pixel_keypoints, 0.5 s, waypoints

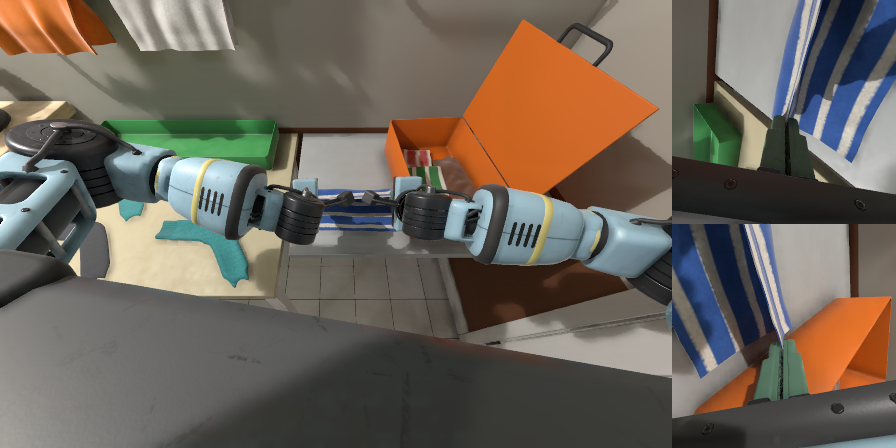R 149 -69 571, 0 -26 97, -2 -96 -26, 2. L -63 -63 567, -2 -25 97, 1 97 25, 2. Base. Head 9 57. Camera 1300, 0 -54 -84

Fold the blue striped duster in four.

R572503509557480500557473501 L470508506475485498474477499 B500500500 E500500
